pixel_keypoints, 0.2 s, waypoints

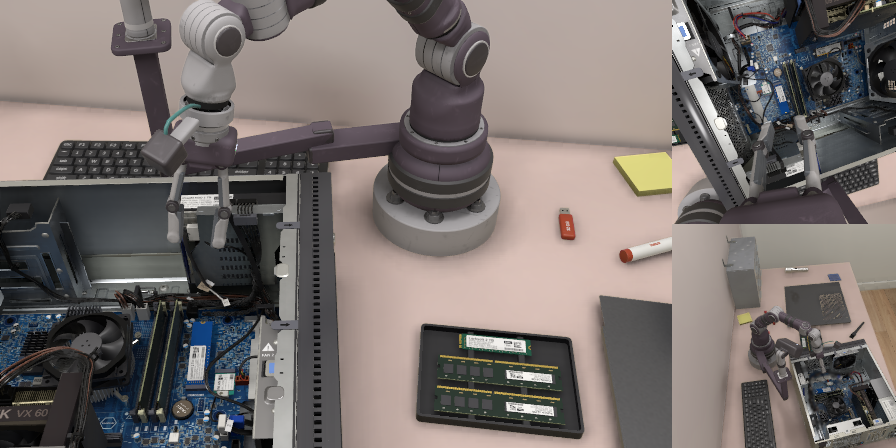R -130 3 665, -17 83 53, -99 -13 -11, 27. Camera 649, -1 -74 -67

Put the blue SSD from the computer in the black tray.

R370334502387510502337502502
